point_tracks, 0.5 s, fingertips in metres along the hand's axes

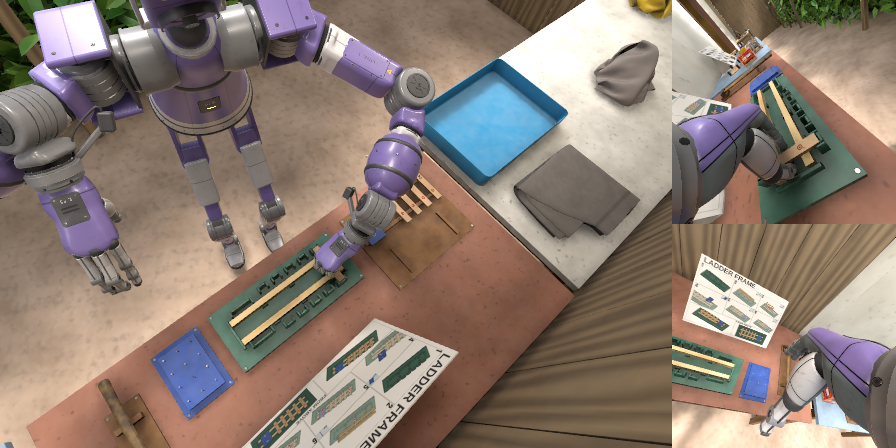R -334 38 605, -7 42 90, 41 84 -36, 96, tips 15 -12 123, 21 106 124, 4 106 125, -13 107 122. L -19 99 976, -7 42 90, 77 -55 32, 14, tips 15 -27 124, 15 -67 125, 7 -44 69, -10 -40 64. Base. Camera 1770, 8 -42 -90
0: (82.6, 213.4, 0.497)
1: (114.4, 216.7, 0.626)
2: (130.4, 280.3, 0.584)
3 thumb: (0.015, -0.012, 0.123)
4 index: (0.021, 0.106, 0.124)
5 middle: (0.004, 0.106, 0.125)
6 ring: (-0.013, 0.107, 0.122)
10: (330.3, 244.6, 0.868)
11: (332.5, 258.3, 0.982)
12: (322.1, 266.1, 0.971)
13 thumb: (0.015, -0.027, 0.124)
14 index: (0.015, -0.067, 0.125)
15 middle: (0.007, -0.044, 0.069)
16 ring: (-0.010, -0.040, 0.064)
base: (0.000, 0.000, 0.000)

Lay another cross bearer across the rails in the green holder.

10: (346.2, 225.1, 0.845)
11: (346.8, 241.3, 0.959)
12: (335.9, 249.5, 0.948)
13 thumb: (0.015, -0.026, 0.124)
14 index: (0.015, -0.068, 0.125)
15 middle: (0.006, -0.044, 0.073)
16 ring: (-0.010, -0.040, 0.065)
